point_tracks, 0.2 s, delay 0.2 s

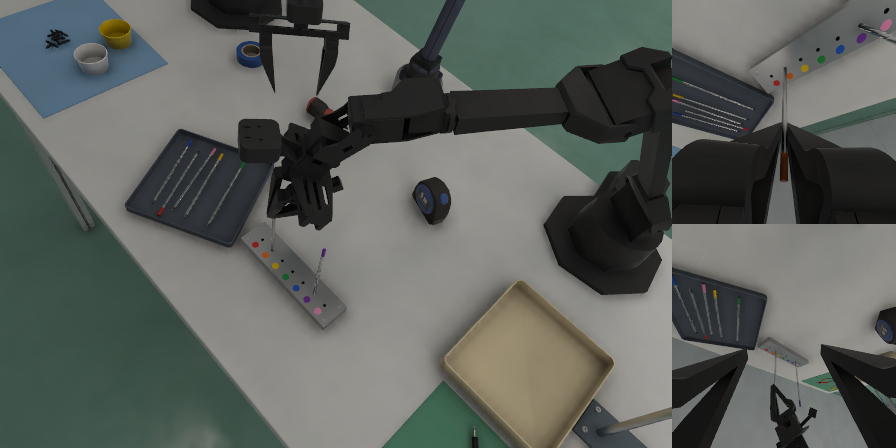R -63 -220 781, -8 90 42, 99 2 15, 66. L -91 -18 692, -59 51 62, 17 84 -52, 3. Camera 713, 14 -53 -84
0: (299.4, 3.8, 0.731)
1: (268.3, 83.9, 0.775)
2: (322.0, 87.4, 0.788)
10: (319.2, 160.7, 0.617)
11: (271.7, 217.3, 0.686)
12: (269.9, 203.7, 0.698)

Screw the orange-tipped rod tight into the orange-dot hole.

0: (299.5, 4.0, 0.731)
1: (268.3, 84.0, 0.775)
2: (322.0, 87.5, 0.788)
10: (315.4, 182.5, 0.599)
11: (267.4, 214.2, 0.688)
12: (274.7, 204.3, 0.699)
